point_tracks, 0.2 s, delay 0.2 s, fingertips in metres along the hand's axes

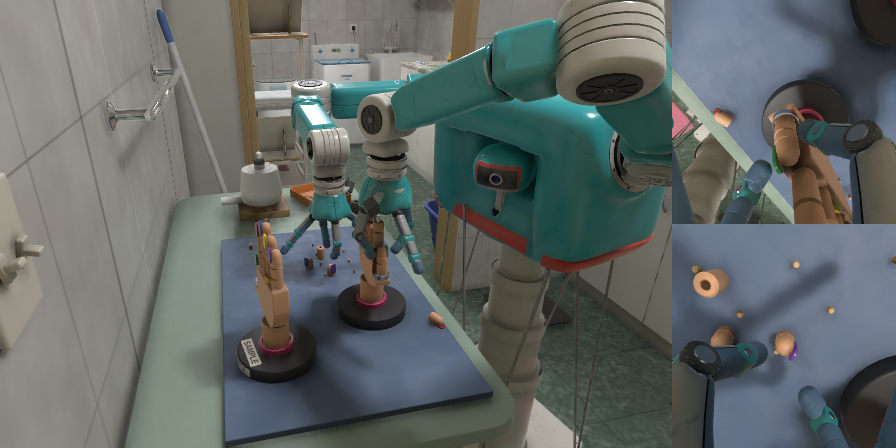R -12 50 987, 1 91 41, 30 39 -87, 34, tips 0 -24 123, 96 0 108, 0 24 123, -96 0 109. L 77 41 776, 0 91 41, -90 18 -40, 30, tips 0 22 123, 96 0 109, 0 -21 123, -93 0 111. Base. Camera 526, -1 -91 -41
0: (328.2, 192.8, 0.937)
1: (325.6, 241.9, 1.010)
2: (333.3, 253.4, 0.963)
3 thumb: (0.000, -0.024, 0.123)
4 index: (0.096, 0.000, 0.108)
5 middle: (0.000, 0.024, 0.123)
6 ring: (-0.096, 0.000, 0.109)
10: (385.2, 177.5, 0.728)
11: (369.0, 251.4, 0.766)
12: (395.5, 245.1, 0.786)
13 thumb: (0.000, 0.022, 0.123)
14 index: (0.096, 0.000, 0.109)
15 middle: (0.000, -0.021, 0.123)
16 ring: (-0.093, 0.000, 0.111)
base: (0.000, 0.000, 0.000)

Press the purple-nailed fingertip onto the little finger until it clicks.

0: (328.8, 209.3, 0.950)
1: (327.4, 257.9, 1.018)
2: (332.7, 267.3, 0.982)
3 thumb: (0.000, -0.019, 0.123)
4 index: (0.097, 0.000, 0.108)
5 middle: (0.000, 0.017, 0.123)
6 ring: (-0.097, 0.000, 0.108)
10: (389.5, 136.0, 0.699)
11: (372.0, 214.8, 0.738)
12: (400.0, 209.6, 0.757)
16 ring: (-0.096, 0.000, 0.108)
base: (0.000, 0.000, -0.001)
